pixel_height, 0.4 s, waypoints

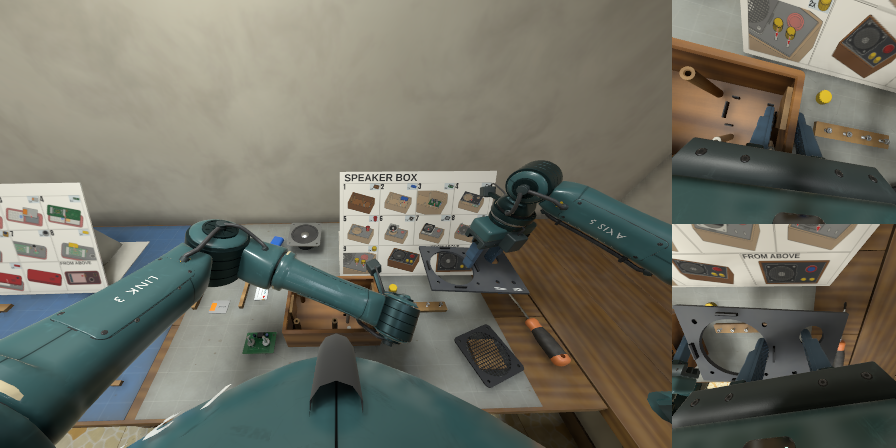R 333 416 324, -1 100 -1, 97 1 23, 46. L 96 525 279, 0 82 57, 100 -1 2, 28. Base. Head 0 43. Camera 569, 0 68 73, 100 0 0

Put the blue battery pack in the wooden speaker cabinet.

R478258154499500500490 L376299085499500500500 B499500500
